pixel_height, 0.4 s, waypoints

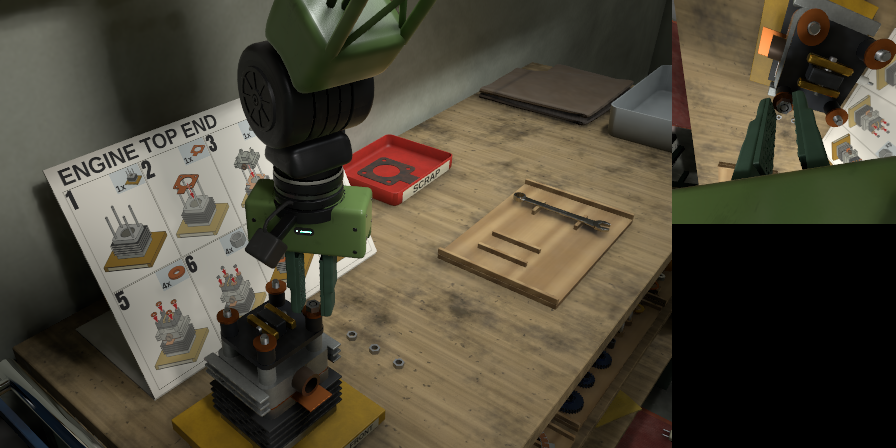R -28 442 528, 0 100 0, -98 0 19, 19. Base. Camera 614, -1 54 84, 100 1 0

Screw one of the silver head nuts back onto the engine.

R312310171500501500481 B500500500
